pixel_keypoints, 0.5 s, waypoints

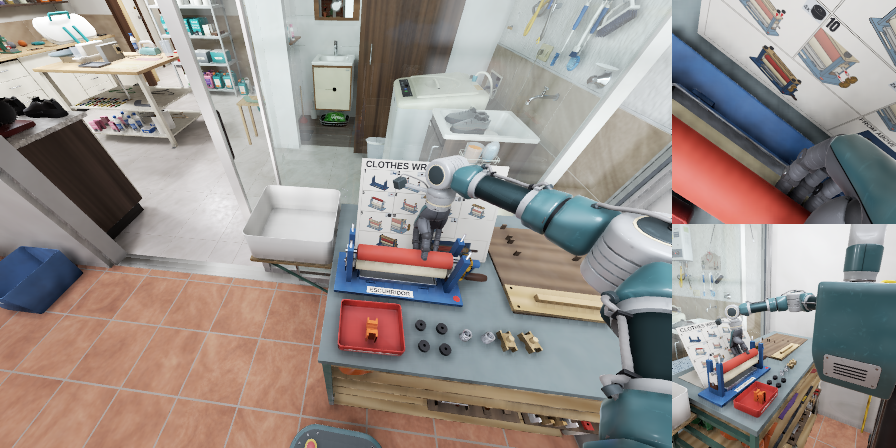R 229 81 627, -9 99 -4, 9 5 99, 37, tips 14 23 124, 20 74 125, 3 75 125, -13 74 122, -28 70 109. Base. Camera 635, 0 -69 -72

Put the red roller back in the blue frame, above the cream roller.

R587477501586543511582542488t503537485i500476493m501486496r501494499l500500500 B500500500
